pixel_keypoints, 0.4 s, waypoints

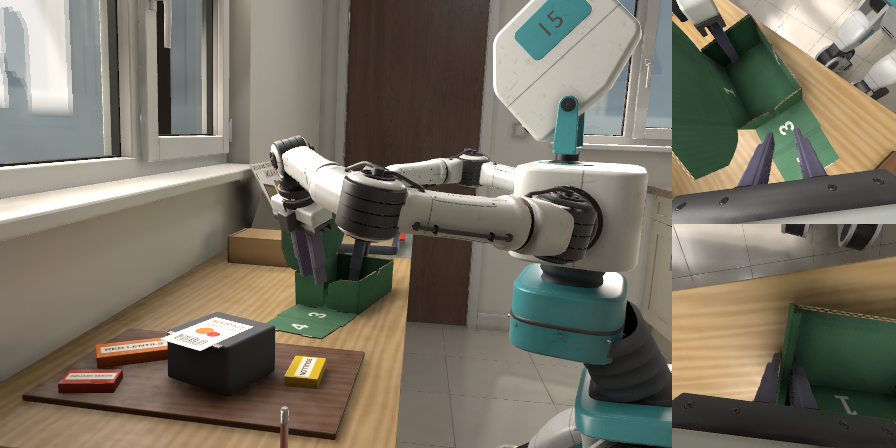R 48 138 1435, -19 96 21, -41 12 -90, 15. L -46 100 1155, 13 86 49, 67 29 -69, 34. Base. Camera 1163, 3 -99 -16

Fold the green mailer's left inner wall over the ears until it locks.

R528521502521587500516590505 L453503467462594460461587444 B499500500
